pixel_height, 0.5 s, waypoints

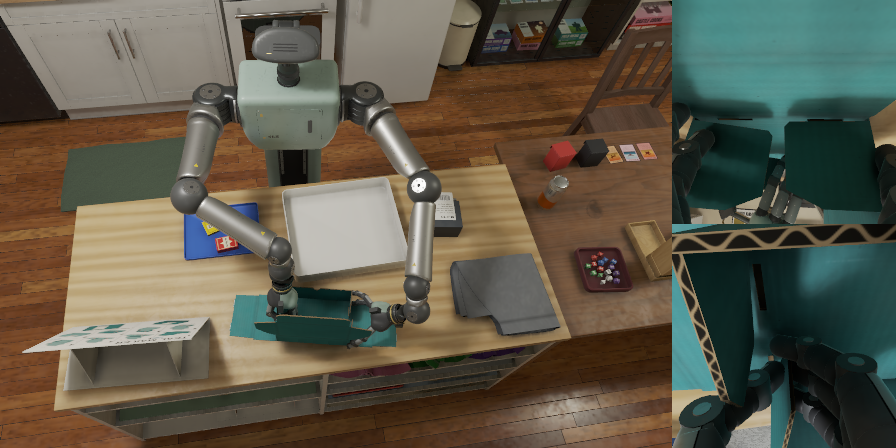R -99 1553 529, 0 93 -37, 100 -1 -3, 0, tips 0 -7 144, 23 -1 143, 0 8 147, -23 3 146. L 124 1550 529, -73 68 8, -14 -4 -99, 123, tips 0 79 143, 23 -76 145, 0 -62 149, -23 -88 137. Base. Camera 1584, 4 87 49, 100 -4 0

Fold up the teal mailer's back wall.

R282320032500500500500t500512494i500500500m500483491r500495498 L352319030500499500484t500485506i500516504m500501500r500502502 B500500500
